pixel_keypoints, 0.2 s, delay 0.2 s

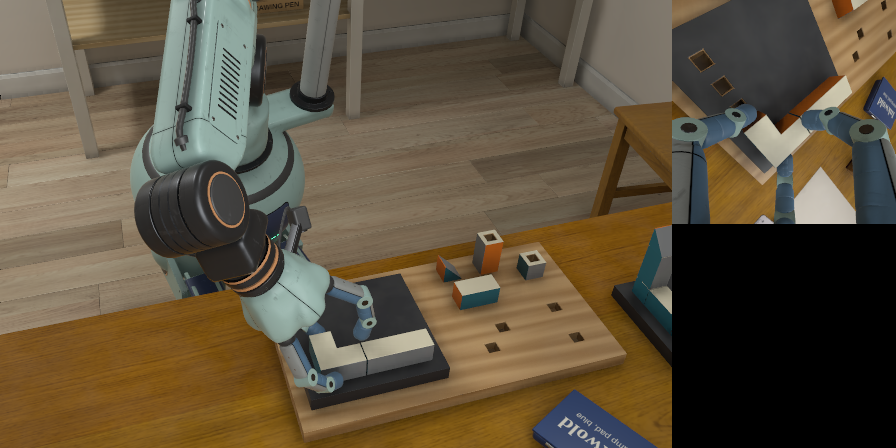R 2 131 776, 50 57 65, 64 26 -72, 53, tips 0 -38 147, 24 14 144, -33 20 147. Base. Camera 658, 1 -78 -63

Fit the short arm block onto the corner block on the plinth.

R442571483477636492530682477t500497500i508505502m498500500
